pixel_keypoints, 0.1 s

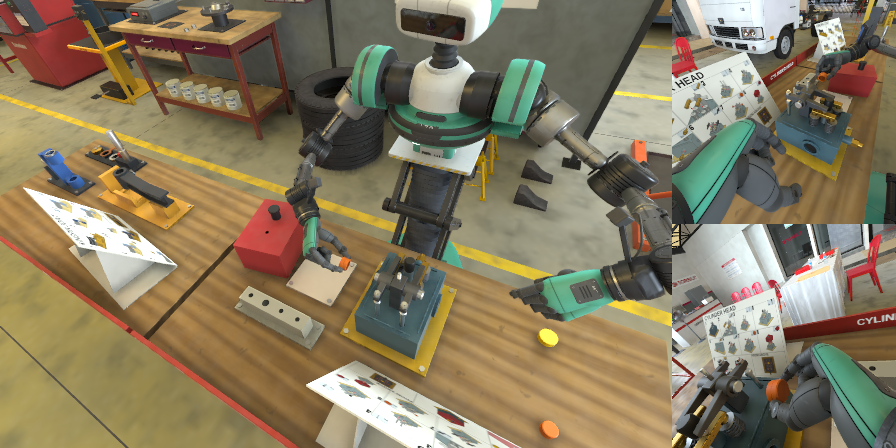R 14 95 810, 80 59 1, -48 67 -57, 14, tips 15 27 124, 15 67 125, 6 45 63, -10 43 56, -22 42 51. L 390 130 660, -11 20 97, 93 -32 17, 29, tips 15 -16 124, 15 -77 125, 6 -44 74, -10 -40 66, -21 -39 59. Base. Camera 1647, -10 -68 -73

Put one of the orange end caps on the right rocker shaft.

R477524498519558478516568487t501513496i502486496m500500500r500499500l500500500 L738592500698588499680599501t500501500i499500500m500500500r500500500l500500500 B500500500
